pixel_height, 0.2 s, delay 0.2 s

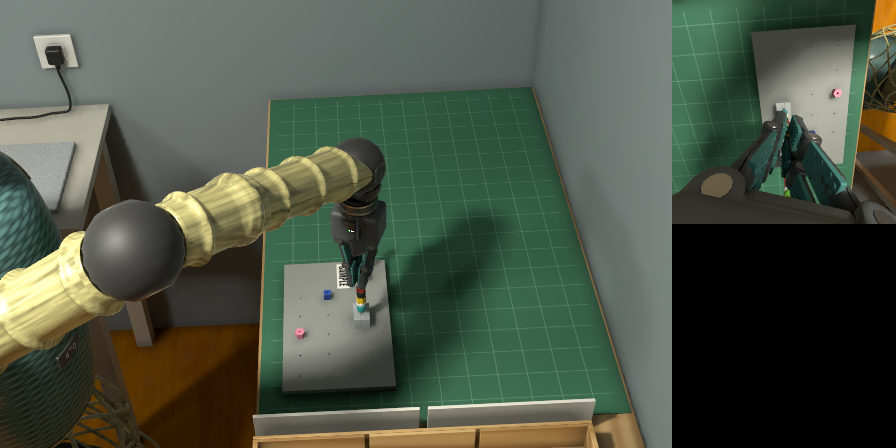R -9 1180 1169, 0 100 0, -95 0 32, 6. Camera 1315, -3 67 74, 100 4 0

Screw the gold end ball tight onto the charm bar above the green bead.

R360270137500501500538
